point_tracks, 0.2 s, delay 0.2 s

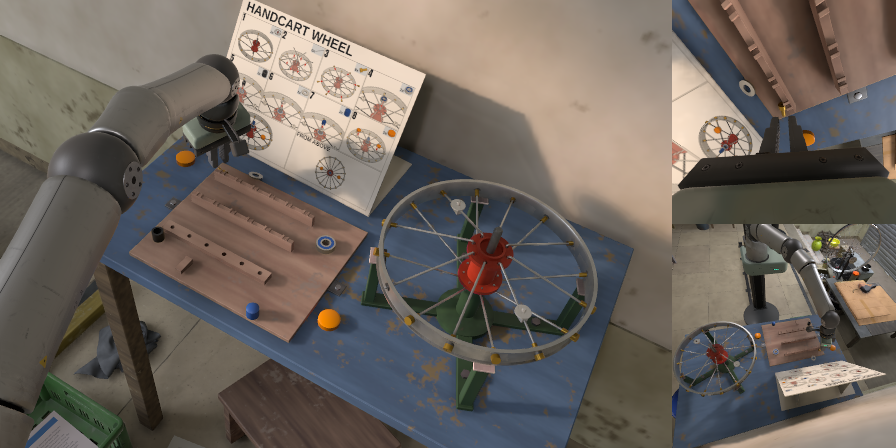R -220 -124 1252, -13 47 87, -80 47 -37, 12. Camera 916, 9 -66 -75
0: (215.8, 117.8, 1.148)
1: (225.0, 153.2, 1.258)
2: (210.1, 160.6, 1.246)

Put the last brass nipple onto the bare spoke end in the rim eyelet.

0: (215.6, 123.6, 1.165)
1: (224.4, 157.8, 1.276)
2: (209.8, 165.3, 1.264)
